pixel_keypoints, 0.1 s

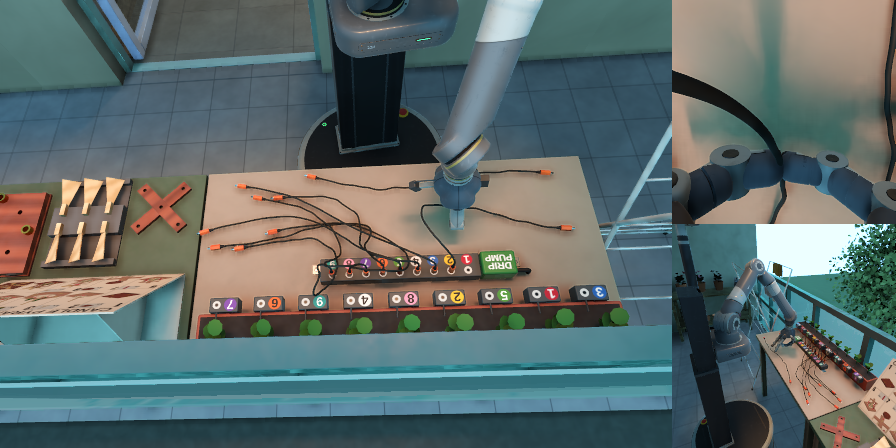R 290 -41 1067, 21 36 91, 5 -93 36, 0, tips 0 -11 157, 30 94 176, 0 6 159, -30 106 172. Base. Camera 1009, -7 -41 -91

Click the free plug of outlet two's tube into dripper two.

R613445514611483513610472513t500515490i500500500m500474481r500503498 B500500500
